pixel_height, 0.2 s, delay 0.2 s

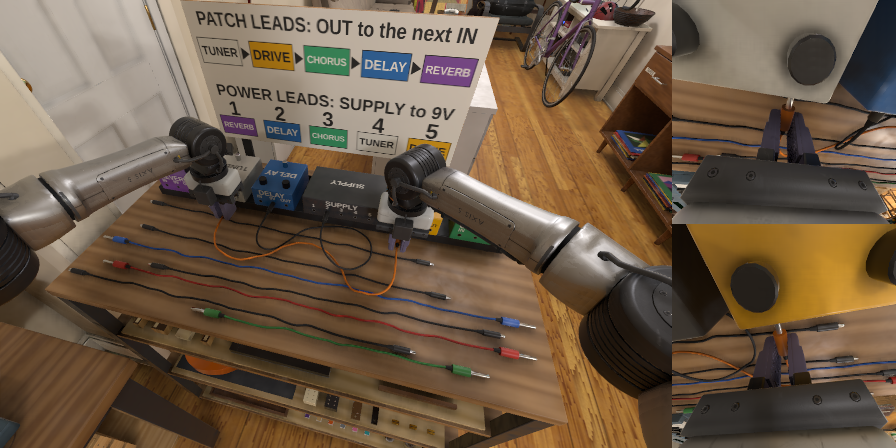R 127 464 386, 0 100 0, 97 0 -24, 12. L -249 463 475, 0 100 0, 97 0 -24, 13. Base. Camera 517, 0 73 68, 100 0 0

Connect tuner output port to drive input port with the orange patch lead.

R398231055501499500488 L228202056501500500487 B500500500
